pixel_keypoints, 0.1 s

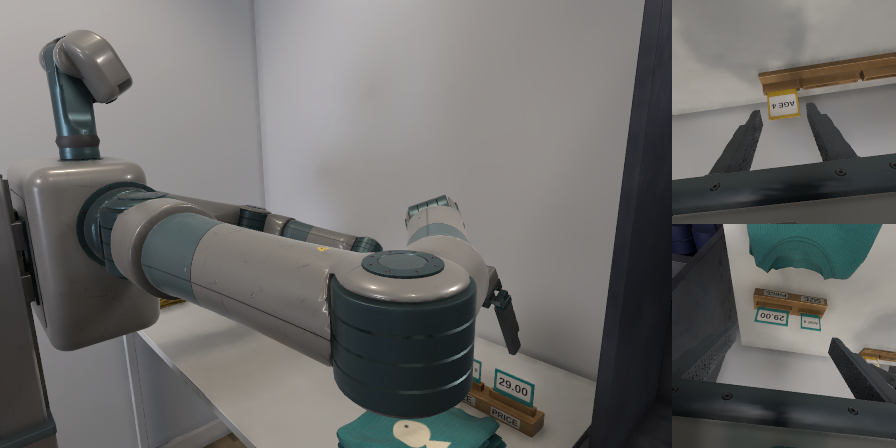R 250 191 770, 41 74 53, -67 -15 73, 128. L 212 223 1224, 54 57 61, -66 -16 73, 61. Base. Camera 582, -2 -97 -22

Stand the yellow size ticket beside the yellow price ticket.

R621591500 L554585501 B500500500
